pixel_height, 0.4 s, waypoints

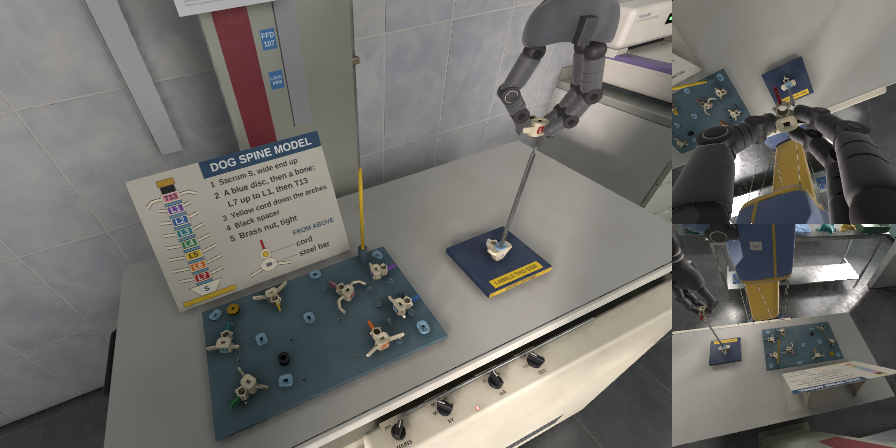R 304 263 509, 0 100 -1, 100 0 -9, 17, tips 0 -21 176, 15 21 179, -15 17 177. Base. Camera 616, -6 67 74, 100 9 0

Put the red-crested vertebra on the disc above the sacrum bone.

R540126336500488499485t500506498i500491497m500498499
